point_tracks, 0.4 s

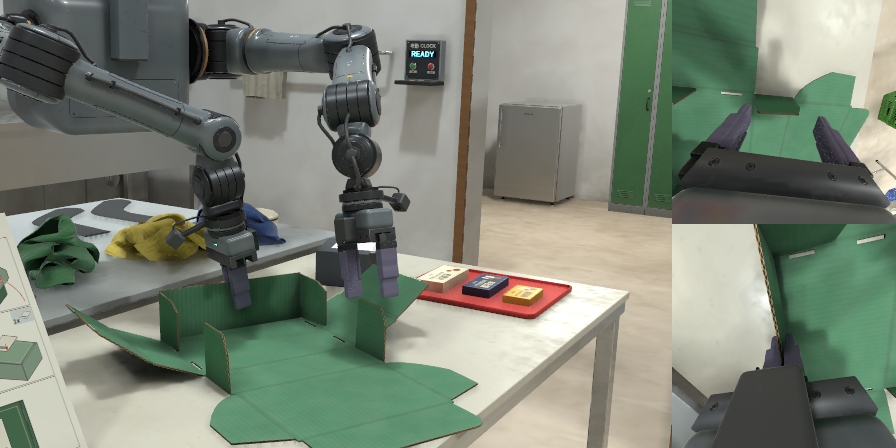R -163 128 1462, 14 95 29, 55 17 -82, 7. L 54 101 1340, 10 99 -1, 53 -6 -85, 88. Base. Camera 465, 3 -98 -19
0: (226.3, 231.6, 1.428)
1: (235.2, 296.6, 1.473)
2: (242.5, 300.4, 1.451)
10: (361.9, 211.3, 1.341)
11: (390.0, 288.4, 1.294)
12: (350.8, 288.1, 1.385)
base: (0.000, 0.000, 0.000)

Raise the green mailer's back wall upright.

0: (226.0, 233.4, 1.429)
1: (235.8, 298.6, 1.472)
2: (241.1, 301.6, 1.456)
10: (361.9, 244.9, 1.349)
11: (389.7, 322.7, 1.303)
12: (350.8, 320.1, 1.394)
